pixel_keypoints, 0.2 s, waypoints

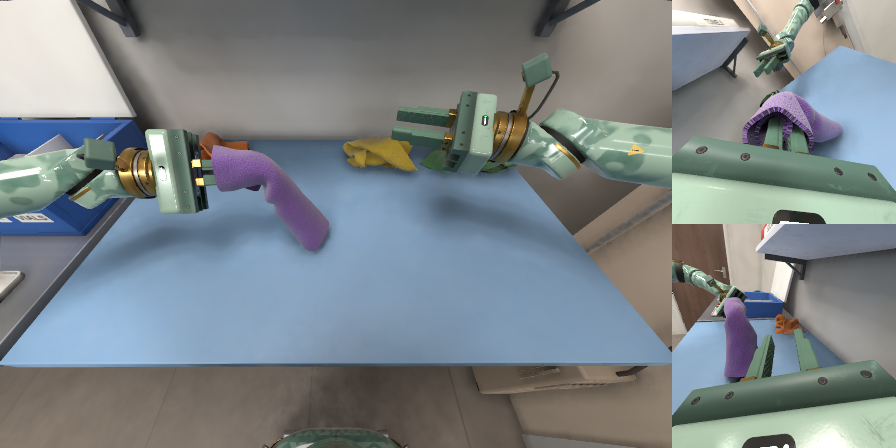R 104 -156 349, -94 -24 23, 31 -89 33, 29. L -129 -78 337, 99 -5 15, 2 98 22, 6. Base. Head 0 50. Camera 1166, 0 -64 -77

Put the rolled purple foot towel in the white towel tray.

R628353525545348537554325570 L320439544406447543404426546 B500500500 E500497
